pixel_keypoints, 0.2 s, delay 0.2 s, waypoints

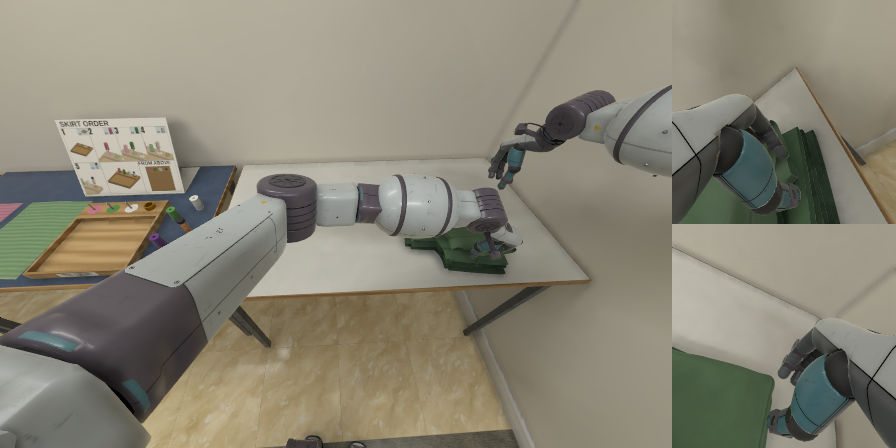R 533 -150 732, -3 76 65, 19 -64 75, 46, tips 22 24 153, 30 91 155, 6 91 154. L 466 89 703, 3 53 85, -99 13 -4, 25, tips 21 -27 154, 22 -90 155, 8 -54 93. Base. Camera 661, 0 -65 -76

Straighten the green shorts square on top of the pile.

R681376500665439495657422505t500500500i500500500m500501501 L672513502644541502653540501t500492499i500508500m500500500 B499500500
